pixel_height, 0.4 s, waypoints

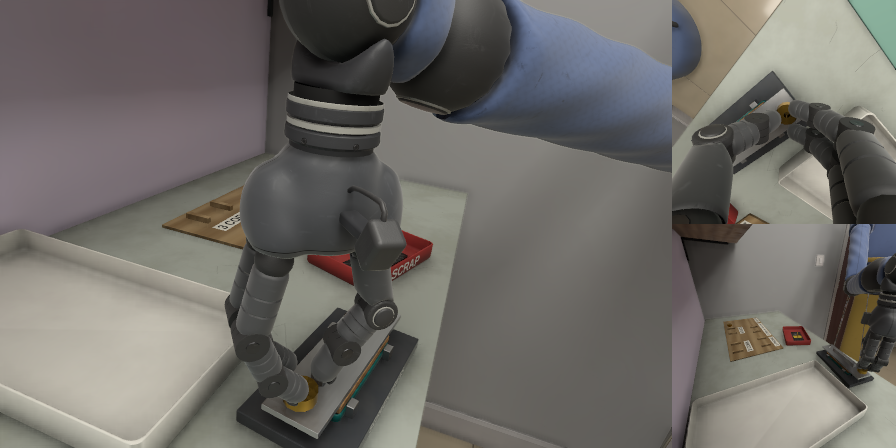R 4 234 268, 0 100 1, -94 0 -35, 7, tips 0 -15 177, 15 14 178, -15 15 178. Base. Camera 318, 4 39 92, 99 -11 0

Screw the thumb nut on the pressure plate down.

R305359085499416499493t500507500i500494500m500494500 B500500500
